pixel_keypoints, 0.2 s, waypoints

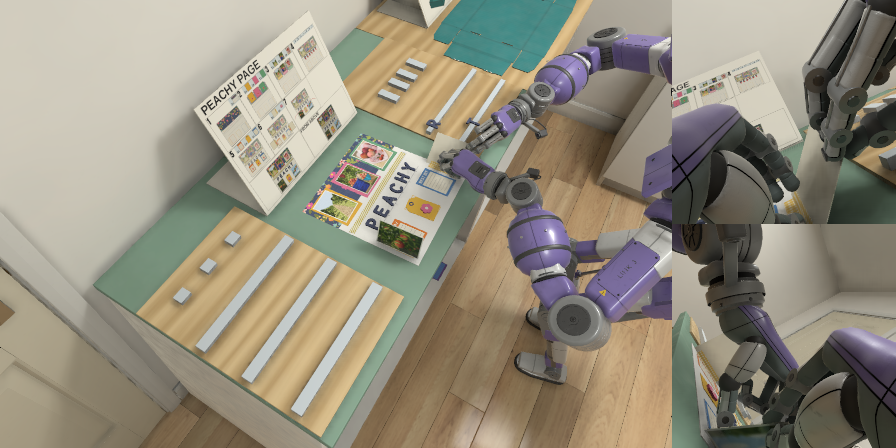R 342 -188 1211, -79 53 31, -28 14 -95, 0, tips 15 40 125, 24 52 126, 6 52 125, -10 41 61. L 287 -141 1223, -33 1 94, 67 71 23, 17, tips 16 -32 124, 24 -64 125, 6 -64 125, -10 -40 66. Base. Camera 947, 0 -57 -82

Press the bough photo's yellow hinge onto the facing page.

R678343500t500505498i499497499m500497499r500500500 L637400498614419499603400497t499503501i500500501r500500500 B500499500
